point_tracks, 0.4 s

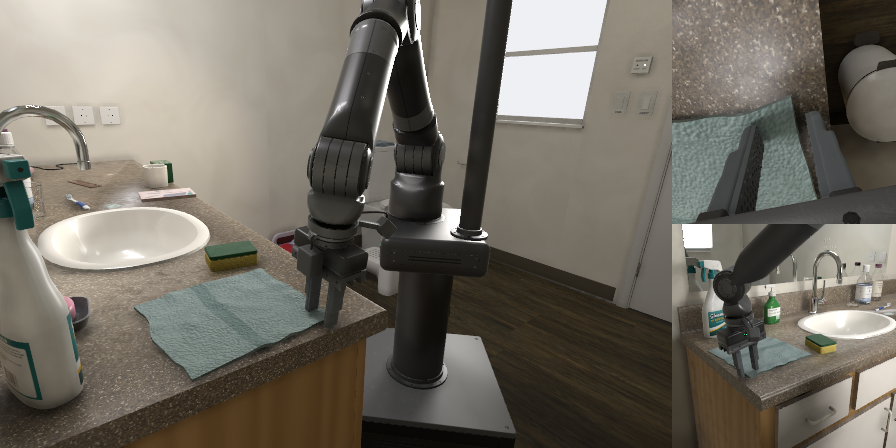R -22 131 604, -12 91 40, 66 37 -65, 35. Camera 1139, 2 -95 -30
0: (329.8, 238.6, 0.556)
1: (309.4, 300.3, 0.622)
2: (332.2, 318.9, 0.586)

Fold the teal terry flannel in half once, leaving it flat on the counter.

0: (328.9, 242.1, 0.558)
1: (309.5, 303.0, 0.624)
2: (332.2, 321.6, 0.588)
